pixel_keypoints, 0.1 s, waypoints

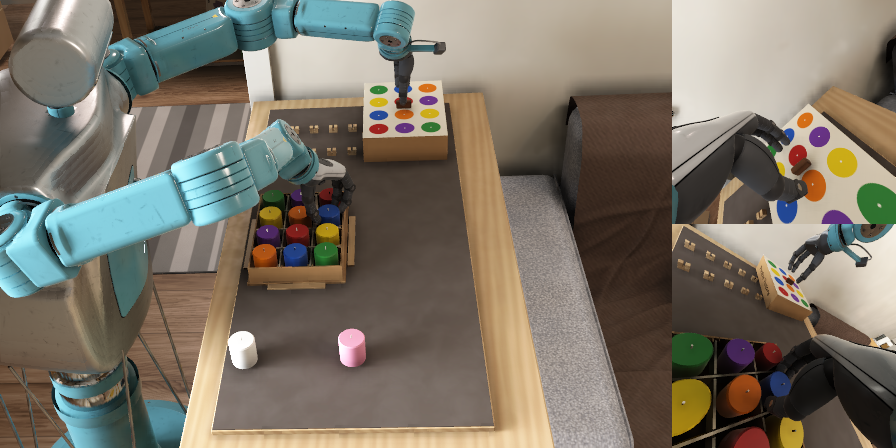R -16 -24 1532, 7 79 61, 73 -46 51, 35, tips 15 22 124, 24 72 125, 6 72 125. L 139 -279 1755, 6 78 62, -4 62 -78, 56, tips 15 -11 124, 24 -82 126, 6 -82 125. Base. Camera 997, -6 -78 -62

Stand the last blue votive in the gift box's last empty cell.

R485397500480489501500471500t500499500i500499500m500499500 L565231506566322508566298504t500495500i500505500m500505500 B500500500
